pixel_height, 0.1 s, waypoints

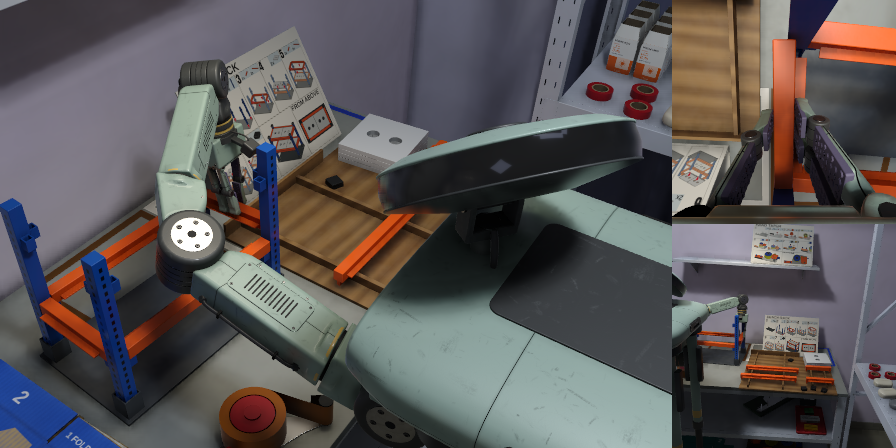R -177 858 1126, 15 98 -9, -53 1 -85, 22. Base. Camera 1043, 1 63 78, 100 -2 0

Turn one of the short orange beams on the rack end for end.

R232203181500509501490 B500500500
